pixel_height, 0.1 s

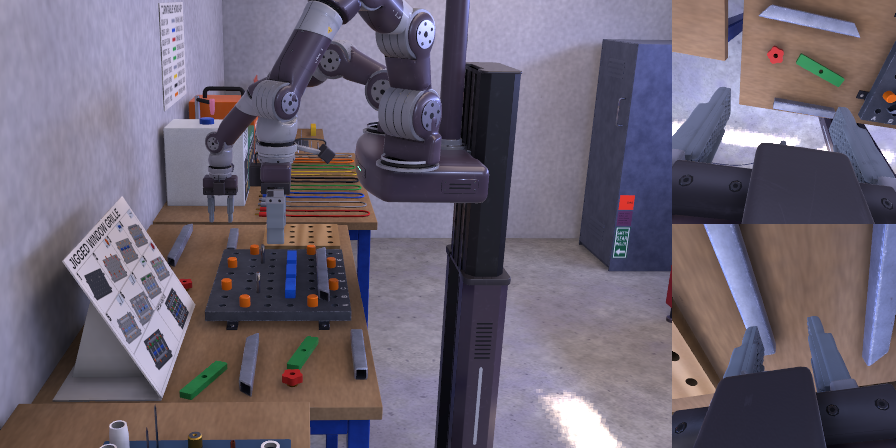R -324 618 2077, -1 100 0, -100 -1 -4, 43. L -98 390 1254, 0 100 0, -4 0 100, 94. Base. Camera 692, 0 29 96, 100 -2 0

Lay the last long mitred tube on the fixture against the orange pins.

R219218069500500499500 L272226301500500499500 B543476500
